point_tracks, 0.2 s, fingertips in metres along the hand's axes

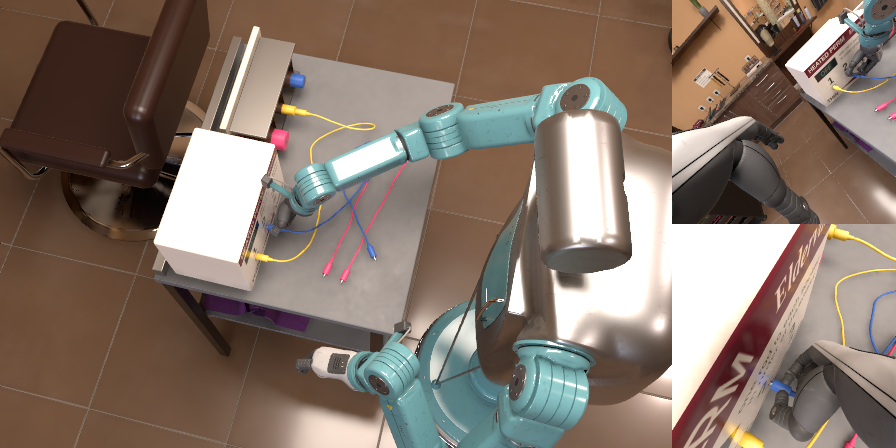R -136 19 1724, -52 74 42, 18 -38 91, 1, tips 17 35 105, 18 57 108, 7 45 62. L 1 267 1428, 6 37 93, 97 20 -14, 96, tips 15 12 123, 21 -106 124, 4 -106 125. Base. Camera 1655, -4 -37 -93
0: (300.4, 190.1, 1.674)
1: (271.7, 233.6, 1.715)
2: (274.2, 229.9, 1.733)
3 thumb: (0.017, 0.035, 0.105)
4 index: (0.018, 0.057, 0.108)
5 middle: (0.007, 0.045, 0.062)
10: (331.5, 355.7, 1.317)
11: (366.7, 377.5, 1.420)
12: (304.8, 362.9, 1.437)
13 thumb: (0.015, 0.012, 0.123)
14 index: (0.021, -0.106, 0.124)
15 middle: (0.004, -0.106, 0.125)
base: (0.000, 0.000, 0.000)

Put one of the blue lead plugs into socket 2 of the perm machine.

0: (295.1, 188.8, 1.671)
1: (266.3, 232.3, 1.712)
2: (268.7, 228.7, 1.730)
3 thumb: (0.021, 0.060, 0.089)
4 index: (0.024, 0.033, 0.089)
10: (330.6, 355.7, 1.318)
11: (366.0, 377.5, 1.421)
12: (304.1, 362.9, 1.437)
